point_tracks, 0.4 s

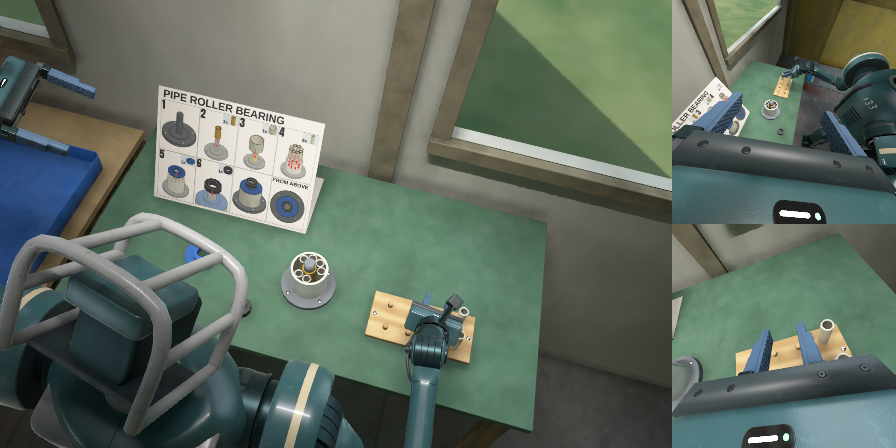R 227 176 1273, 24 -33 91, 93 34 -13, 34. L -422 -170 920, 88 33 33, -14 86 -49, 110. Base. Camera 1262, 7 -55 -83
0: (431.6, 328.0, 1.163)
1: (424.8, 297.2, 1.276)
2: (448.0, 305.8, 1.269)
10: (-6.8, 87.4, 0.880)
11: (58.4, 150.1, 0.888)
12: (87.8, 88.2, 0.952)
base: (0.000, 0.000, 0.000)

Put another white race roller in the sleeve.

0: (455.8, 332.6, 1.171)
1: (453.1, 302.7, 1.284)
2: (475.4, 313.9, 1.272)
10: (-6.8, 87.5, 0.879)
11: (58.4, 150.1, 0.887)
12: (87.8, 88.2, 0.951)
